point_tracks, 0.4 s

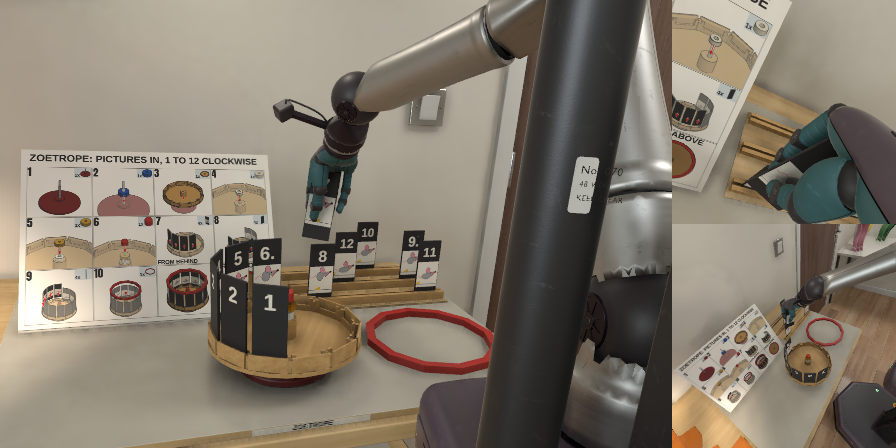R -37 -20 1034, -19 95 25, -13 -28 95, 0, tips 15 39 124, 21 56 125, 4 53 125, -13 50 121, -28 52 109. Base. Camera 460, 8 -96 -26
0: (326.0, 142.4, 1.004)
1: (313.9, 212.7, 1.024)
2: (312.7, 209.6, 1.044)
3: (0.015, 0.039, 0.124)
4: (0.021, 0.056, 0.125)
5: (0.004, 0.053, 0.125)
6: (-0.013, 0.050, 0.121)
7: (-0.028, 0.052, 0.109)
base: (0.000, 0.000, 0.000)

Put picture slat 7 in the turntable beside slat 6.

0: (317.3, 179.6, 0.953)
1: (301.4, 252.0, 0.974)
2: (301.8, 248.1, 0.993)
3: (0.014, 0.045, 0.122)
4: (0.021, 0.052, 0.124)
5: (0.004, 0.052, 0.125)
6: (-0.013, 0.049, 0.121)
